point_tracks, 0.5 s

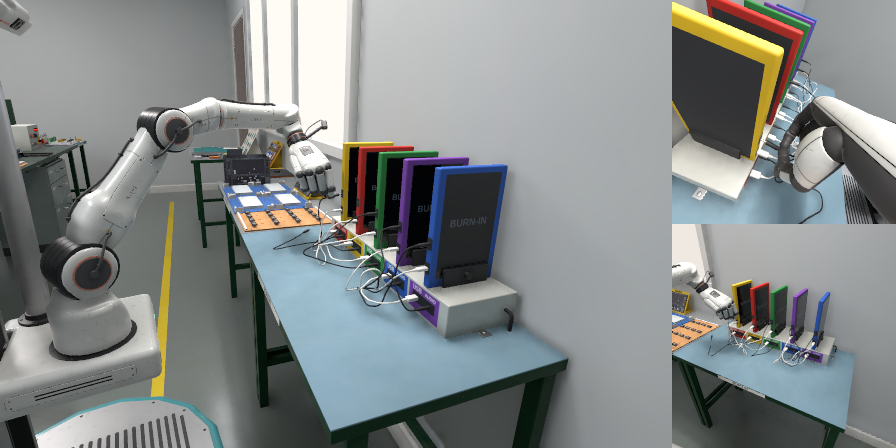R -25 -79 1197, 26 88 39, 36 29 -89, 0, tips 24 55 155, 27 74 157, 9 64 89, -14 62 79, -32 60 72. Base. Camera 452, 2 -95 -30
0: (316.5, 162.2, 1.150)
1: (325.9, 197.3, 1.206)
2: (328.0, 198.7, 1.188)
3: (0.024, 0.055, 0.155)
4: (0.027, 0.074, 0.157)
5: (0.009, 0.064, 0.089)
6: (-0.014, 0.062, 0.079)
7: (-0.032, 0.060, 0.072)
base: (0.000, 0.000, 0.000)

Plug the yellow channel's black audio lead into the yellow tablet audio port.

0: (316.2, 161.1, 1.150)
1: (325.6, 196.2, 1.206)
2: (327.7, 197.7, 1.188)
3: (0.025, 0.062, 0.152)
4: (0.028, 0.066, 0.153)
7: (-0.031, 0.060, 0.072)
